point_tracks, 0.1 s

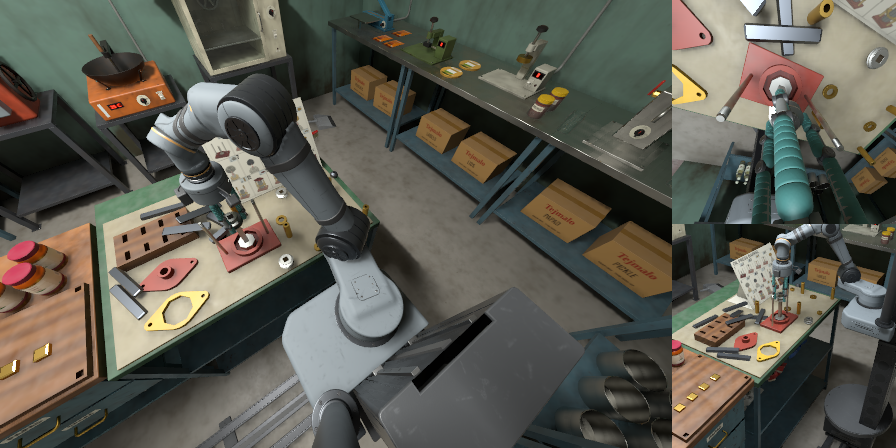R -320 -10 696, 0 55 84, -15 -83 54, 50. Base. Camera 746, 0 -55 -83
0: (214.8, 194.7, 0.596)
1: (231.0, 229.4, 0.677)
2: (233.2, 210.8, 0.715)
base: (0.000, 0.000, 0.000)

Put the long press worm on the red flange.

0: (215.3, 195.4, 0.598)
1: (231.6, 228.9, 0.681)
2: (233.6, 212.8, 0.714)
